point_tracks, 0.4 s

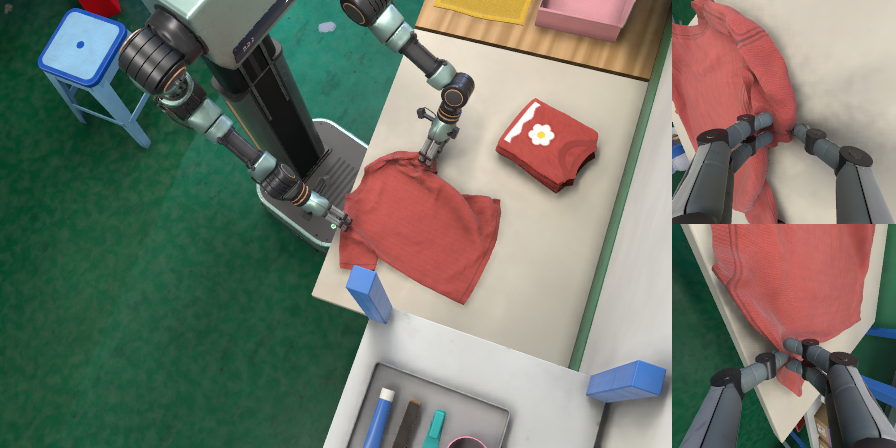R 22 2 1752, 71 48 51, 51 16 -85, 0, tips 0 -4 142, 12 7 144, -12 7 145. L 264 -183 1783, -17 64 75, 62 -53 59, 23, tips 0 20 145, 12 -20 146, -12 -20 147. Base. Camera 1695, -16 -29 -94
0: (310.8, 201.8, 1.690)
1: (341.2, 223.2, 1.760)
2: (345.0, 224.4, 1.743)
3: (0.000, -0.004, 0.142)
4: (0.012, 0.007, 0.144)
5: (-0.012, 0.007, 0.145)
10: (443.3, 124.1, 1.693)
11: (434.5, 153.1, 1.796)
12: (426.3, 160.3, 1.771)
13: (0.000, 0.020, 0.145)
14: (0.012, -0.020, 0.146)
15: (-0.012, -0.020, 0.147)
base: (0.000, 0.000, 0.000)

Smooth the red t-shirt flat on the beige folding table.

0: (311.0, 201.9, 1.690)
1: (341.3, 223.3, 1.760)
2: (345.1, 224.4, 1.743)
3: (0.000, 0.012, 0.133)
4: (0.012, -0.006, 0.138)
5: (-0.012, -0.007, 0.138)
10: (442.9, 125.3, 1.695)
11: (431.9, 156.2, 1.791)
12: (428.0, 159.5, 1.779)
13: (0.000, -0.006, 0.134)
14: (0.012, 0.001, 0.139)
15: (-0.012, 0.002, 0.139)
